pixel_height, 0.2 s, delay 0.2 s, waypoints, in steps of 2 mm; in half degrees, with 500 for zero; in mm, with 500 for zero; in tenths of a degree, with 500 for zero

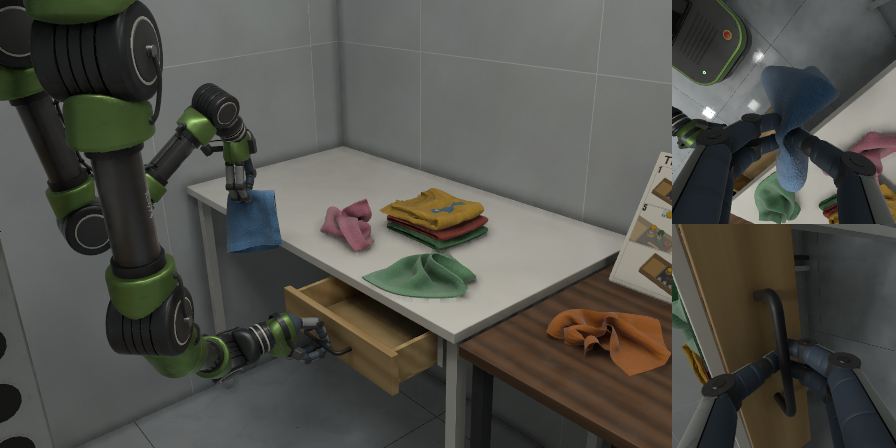R -64 775 1212, 71 52 48, -44 85 -28, 0, tips 0 -4 143, 12 2 144, -12 2 144. L -229 517 1427, 5 100 -1, 27 0 96, 2, tips 0 10 142, 12 -10 144, -12 -9 144. Base. Camera 1479, -2 38 92, 100 5 0

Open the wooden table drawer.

R311349351501500500501t500518490i500490495m500489495 L245195481500500500498t500485492i500514494m500511495 B499500500
